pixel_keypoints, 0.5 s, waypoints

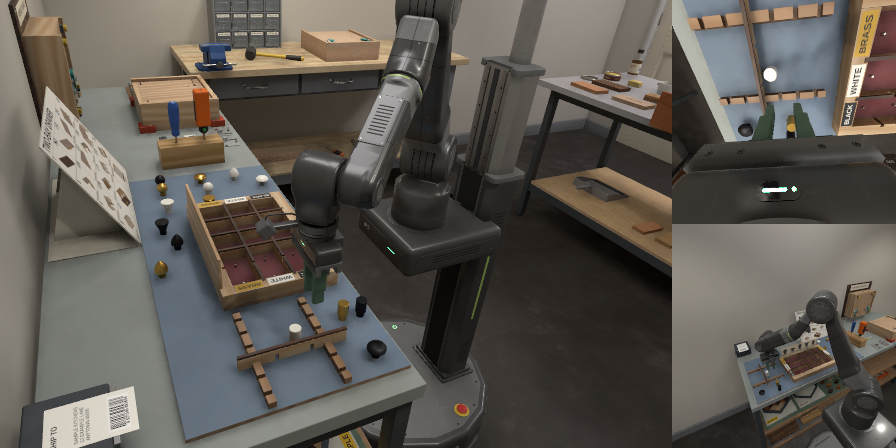R -39 118 866, -6 85 52, -42 -49 76, 26. Base. Camera 660, 6 -85 -52

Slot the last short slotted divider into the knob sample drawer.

R490535457492633460481608461 B500500500
